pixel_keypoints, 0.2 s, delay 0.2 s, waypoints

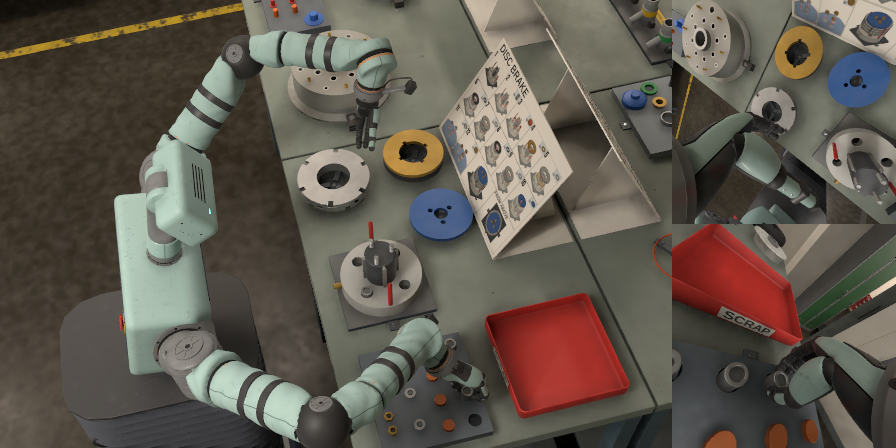R 263 335 1757, 8 59 80, 93 24 -27, 19, tips 13 24 104, 18 55 105, 4 56 105. L 67 -167 1855, -5 99 14, 14 14 -98, 81, tips 13 10 103, 18 -89 104, 3 -90 105. Base. Camera 2545, -7 -59 -80

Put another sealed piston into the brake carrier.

R632696489623736488635741491t501509498i500493498m500496499 L533296500t500500500i500500500m500500500 B501501499
